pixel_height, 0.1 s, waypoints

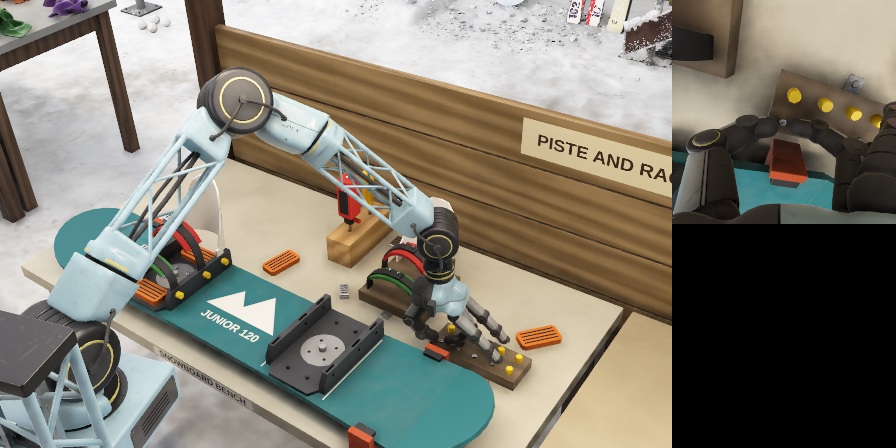R 151 1211 1258, 4 100 -2, 92 -5 -38, 12, tips 0 -19 157, 30 125 157, 0 16 160, -30 125 157. Base. Camera 1239, -4 58 81, 100 6 0

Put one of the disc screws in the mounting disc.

R441340027500500500494t500503501i500500500m500496500r500500500 B500500500
